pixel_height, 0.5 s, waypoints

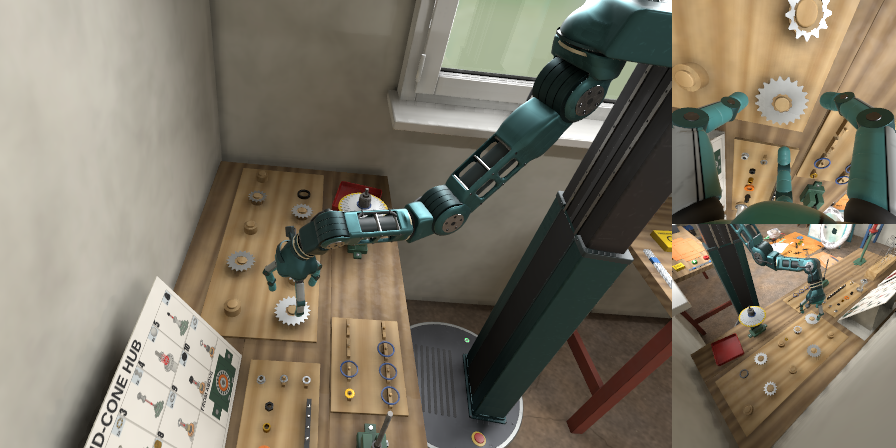R -13 819 669, 0 100 0, 96 0 -28, 94, tips 0 -55 153, 48 28 152, -48 27 152. Base. Camera 914, 7 66 75, 99 -11 0

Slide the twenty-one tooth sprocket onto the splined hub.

R291306044500500500501t500500500i500500500m500500500 B500500500
